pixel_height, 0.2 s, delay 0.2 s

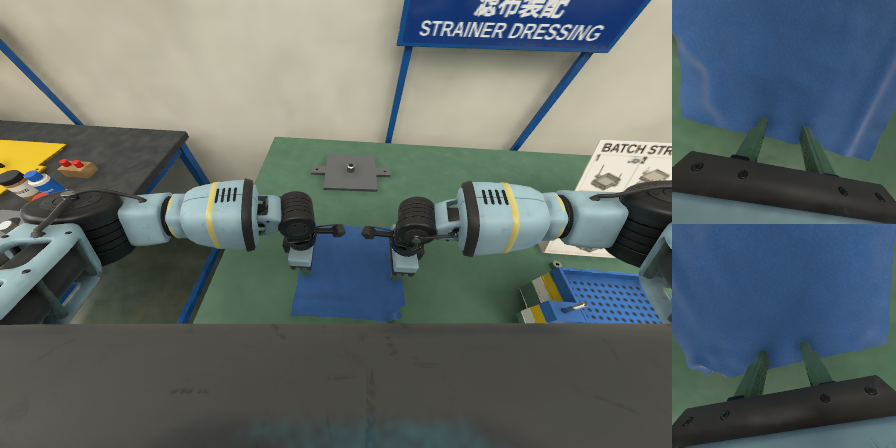R 153 552 253, 0 100 0, 6 0 100, 45. L -76 552 268, 0 100 1, -6 1 -100, 46. Base. Head 0 54. Camera 568, 0 81 58, 100 0 0

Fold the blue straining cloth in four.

R392267010 L307262009500500500500 E500500
